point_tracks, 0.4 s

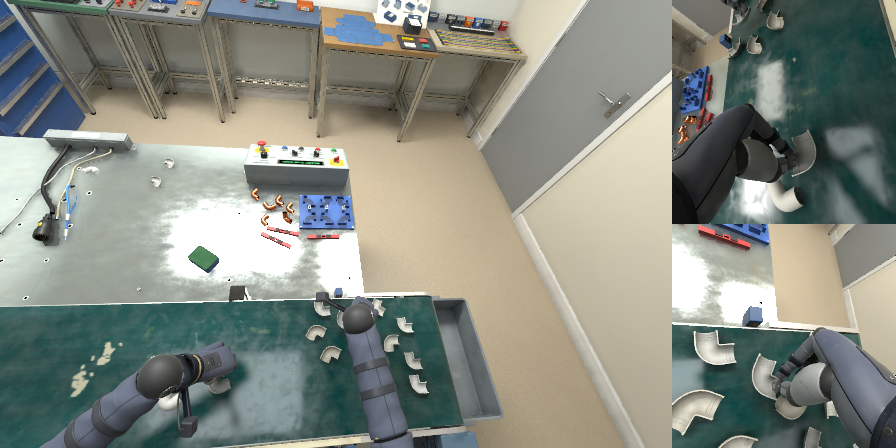R 43 287 829, -22 70 68, 47 -54 70, 0, tips 15 38 125, 17 51 126, 6 43 69, -10 41 61, -21 40 55. L -298 384 712, -33 60 73, -79 24 -56, 0, tips 15 -38 125, 17 -50 125, 7 -44 68, -10 -41 61, -21 -40 55. Base. Camera 1011, 13 -55 -83
0: (361.1, 299.2, 0.747)
1: (348.1, 322.5, 0.822)
2: (351.1, 317.3, 0.836)
3: (0.015, 0.038, 0.125)
4: (0.017, 0.051, 0.126)
5: (0.006, 0.043, 0.069)
6: (-0.010, 0.041, 0.061)
7: (-0.021, 0.040, 0.055)
10: (219.3, 362.7, 0.625)
11: (214.0, 376.0, 0.707)
12: (222.0, 371.8, 0.718)
13: (0.015, -0.038, 0.125)
14: (0.017, -0.050, 0.125)
15: (0.007, -0.044, 0.068)
16: (-0.010, -0.041, 0.061)
17: (-0.021, -0.040, 0.055)
base: (0.000, 0.000, 0.000)

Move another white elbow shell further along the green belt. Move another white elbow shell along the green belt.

0: (360.9, 299.2, 0.747)
1: (348.0, 322.5, 0.822)
2: (350.9, 317.2, 0.836)
3: (0.016, 0.043, 0.123)
4: (0.018, 0.046, 0.124)
10: (220.3, 361.8, 0.629)
11: (215.1, 375.4, 0.711)
12: (223.1, 371.2, 0.722)
13: (0.016, -0.044, 0.123)
14: (0.017, -0.050, 0.124)
15: (0.007, -0.044, 0.069)
17: (-0.021, -0.040, 0.056)
